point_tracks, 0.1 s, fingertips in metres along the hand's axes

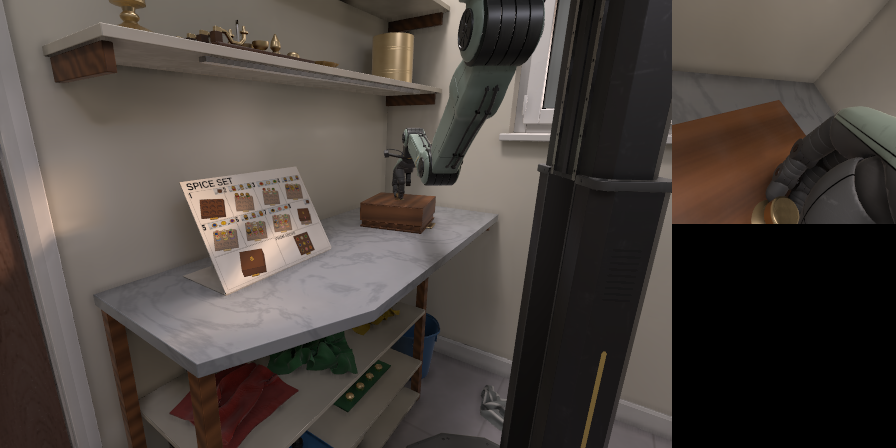R 263 -123 1482, 1 97 26, -2 -26 97, 20, tips 19 36 148, 31 75 149, 8 76 149, -14 52 68. Base. Camera 402, 0 -96 -27
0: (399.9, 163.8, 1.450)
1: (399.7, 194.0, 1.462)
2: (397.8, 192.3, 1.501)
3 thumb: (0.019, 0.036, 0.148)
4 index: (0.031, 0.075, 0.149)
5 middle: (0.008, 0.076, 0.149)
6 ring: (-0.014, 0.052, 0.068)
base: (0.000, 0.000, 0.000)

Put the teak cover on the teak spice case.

0: (399.9, 164.9, 1.452)
1: (399.2, 194.7, 1.471)
2: (398.1, 193.6, 1.495)
3 thumb: (0.021, 0.061, 0.140)
4 index: (0.029, 0.063, 0.145)
5 middle: (0.008, 0.064, 0.144)
